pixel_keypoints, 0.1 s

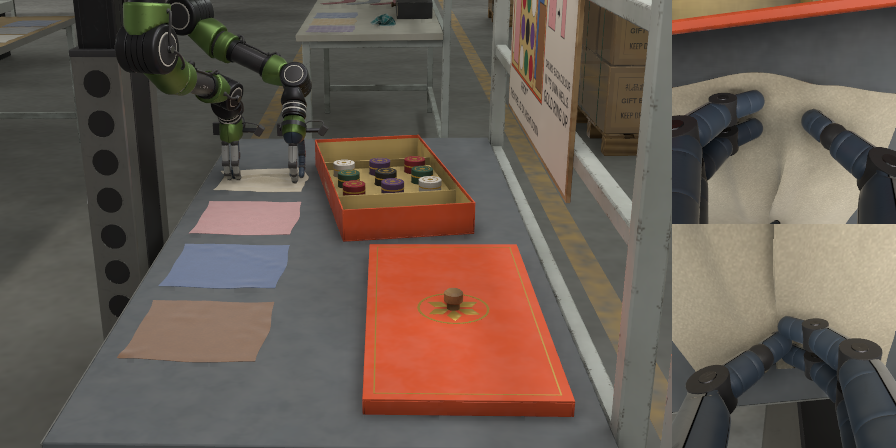R -259 -128 2310, 2 94 33, -8 33 -94, 0, tips 0 -3 146, 12 4 147, -12 5 147. L -101 -125 2296, 2 94 35, -8 35 -93, 27, tips 0 22 145, 12 -23 147, -12 -23 147. Base. Camera 1480, -2 -94 -34

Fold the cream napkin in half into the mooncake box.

R395358500399425500397428500t500519488i500484491m500484491 L457357501458429504459424497t500495500i500505499m500506499 B500500500
